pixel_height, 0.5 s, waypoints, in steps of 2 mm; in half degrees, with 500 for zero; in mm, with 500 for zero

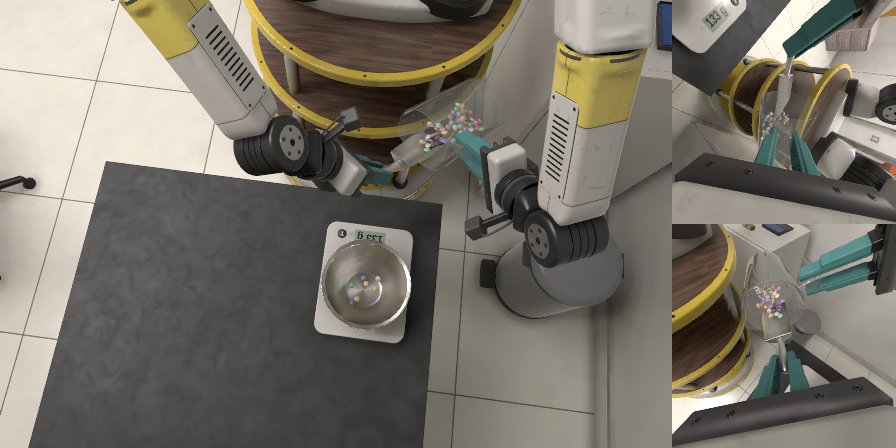R 80 839 327, 61 77 16, 59 -31 -75, 15. L 220 794 356, -26 63 73, -26 -77 58, 22. Camera 1745, 1 96 27, 100 -1 0

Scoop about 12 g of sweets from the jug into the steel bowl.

R382169457468496486486 L466145475497500503478
